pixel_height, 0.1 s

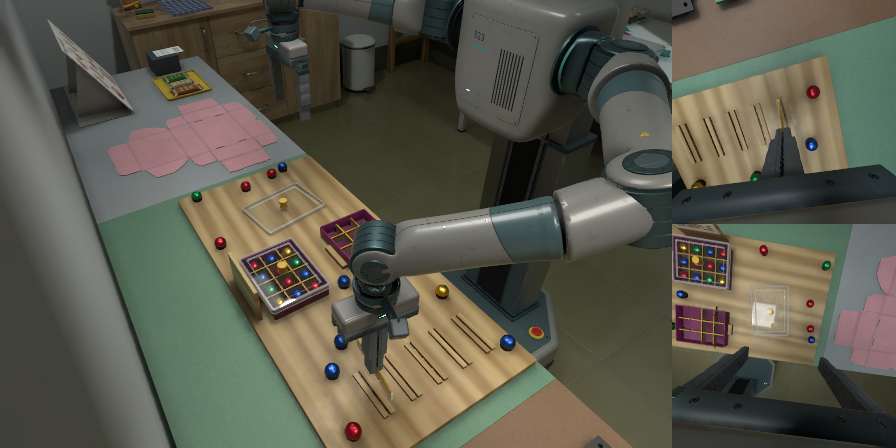R -126 525 1089, 0 100 0, -52 0 85, 128. L 44 705 468, 0 100 -1, -91 0 -42, 2. Base. Camera 791, -2 64 77, 100 3 0

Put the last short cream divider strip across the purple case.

R291105267500500500500 L372336100501523499498 B500500500
